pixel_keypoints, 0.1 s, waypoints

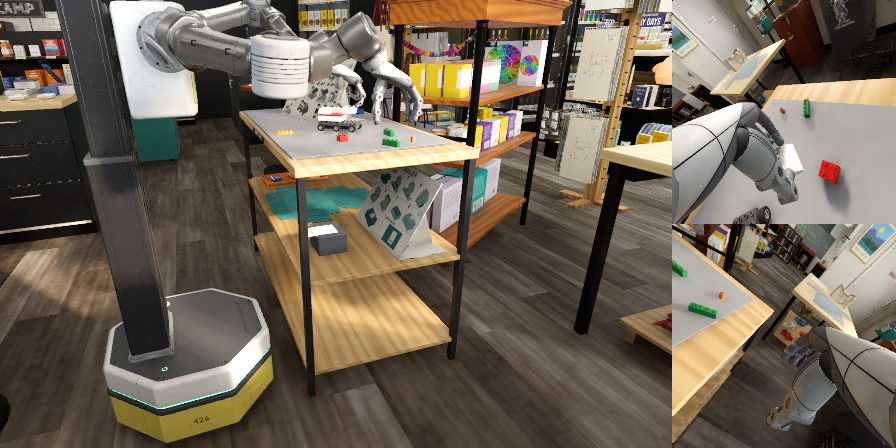R 153 -284 1143, 2 92 38, 93 -15 32, 81, tips 11 2 134, 25 100 136, 6 100 135, -11 100 131. L 47 -411 1506, 3 93 38, -95 -9 29, 25, tips 15 -21 123, 17 -77 124, 7 -48 68, -11 -47 60. Base. Camera 1167, -2 -92 -38

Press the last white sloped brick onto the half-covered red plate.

R557269500537342498573338500t500500500i500500500r500500500 L512270500508324498516324501t504489497i501512496m500500500r500500500 B506515486
